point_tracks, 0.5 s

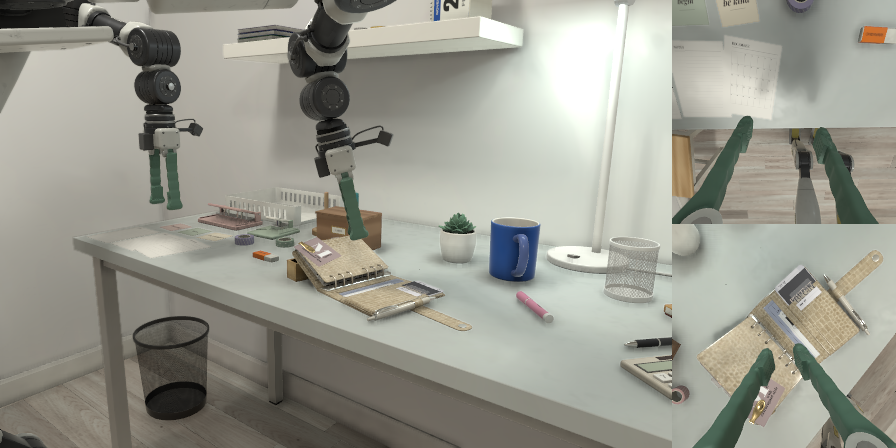R 40 10 1005, 25 94 23, 8 22 -97, 27. L -388 -55 1197, 0 98 22, 65 17 -74, 83. Camera 346, 0 -98 -22
0: (340.7, 167.5, 0.978)
1: (354.5, 225.6, 1.028)
2: (357.4, 231.0, 0.982)
10: (160.9, 145.8, 1.171)
11: (174.0, 202.1, 1.159)
12: (155.6, 196.1, 1.236)

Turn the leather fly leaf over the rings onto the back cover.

0: (325.2, 163.7, 1.022)
1: (343.5, 217.7, 1.074)
2: (351.3, 220.8, 1.030)
10: (161.0, 145.9, 1.171)
11: (174.1, 202.2, 1.159)
12: (155.8, 196.2, 1.236)
